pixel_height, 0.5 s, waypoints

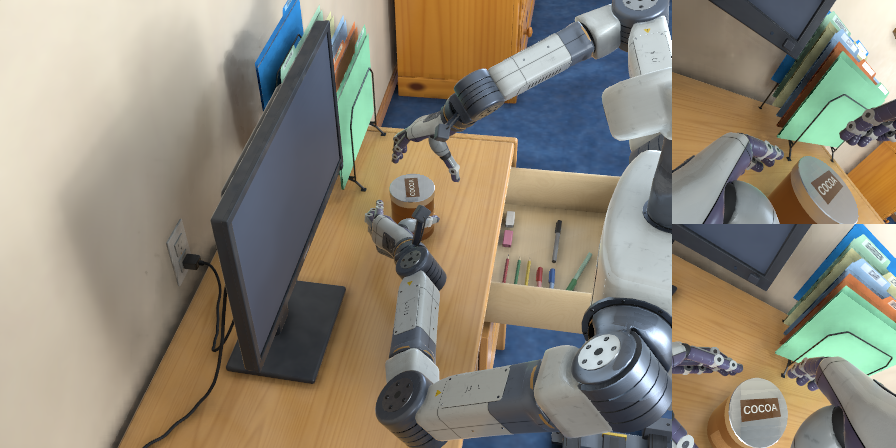R 85 1096 1397, 0 100 0, -82 0 57, 96, tips 15 -19 119, 21 113 120, 4 113 122, -13 114 117, -28 112 97. L 41 1173 1353, 40 31 86, 91 0 -42, 96, tips 15 12 123, 21 -106 124, 4 -106 125, -13 -107 122, -28 -104 102. Base. Camera 1429, -6 66 75, 100 8 0

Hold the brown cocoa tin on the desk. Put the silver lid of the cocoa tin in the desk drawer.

R410185284500499500500t500500500i500500500m500500500r500501500l500500500 L410207229500500500500 B500500500
